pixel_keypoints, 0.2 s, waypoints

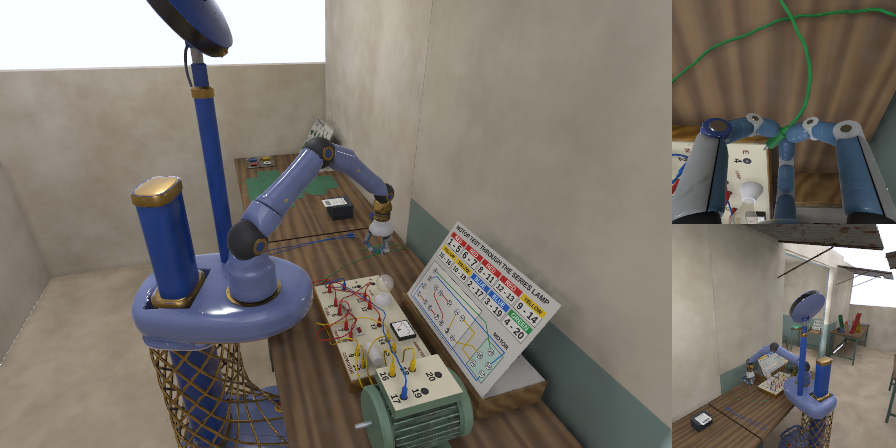R 170 110 1483, -1 88 48, 98 10 -17, 7, tips 0 -14 133, 7 7 130, -7 7 131. Base. Camera 909, 1 -88 -48

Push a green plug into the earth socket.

R552496476549536478552537476t500509494i493493495m507493494
